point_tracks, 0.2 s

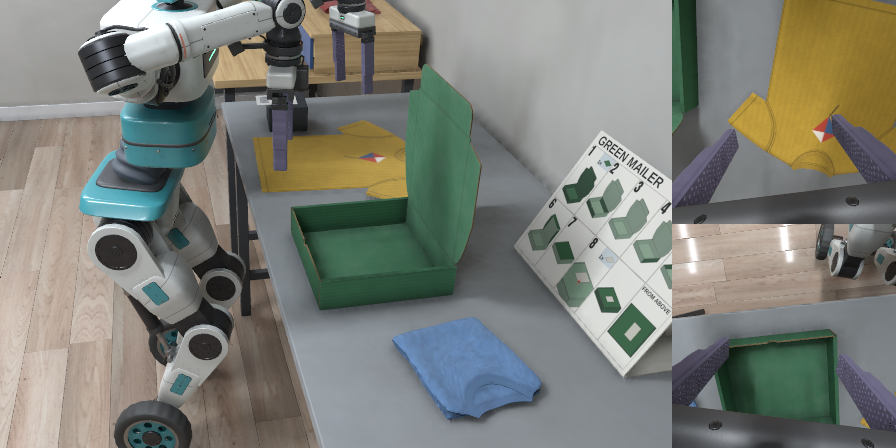R -99 -143 1375, -3 87 50, 2 -50 87, 128. L 41 -333 1713, 4 88 48, -49 -40 77, 112. Base. Camera 824, 3 -87 -50
0: (282.3, 85.7, 1.315)
1: (279.2, 163.9, 1.311)
2: (285.5, 131.5, 1.439)
10: (351.2, 29.2, 1.656)
11: (338.4, 73.9, 1.764)
12: (367.4, 87.9, 1.662)
base: (0.000, 0.000, 0.000)

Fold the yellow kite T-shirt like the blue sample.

0: (282.3, 85.8, 1.315)
1: (279.2, 164.0, 1.311)
2: (285.5, 131.6, 1.439)
10: (354.4, 31.3, 1.665)
11: (339.3, 77.0, 1.767)
12: (374.6, 88.2, 1.676)
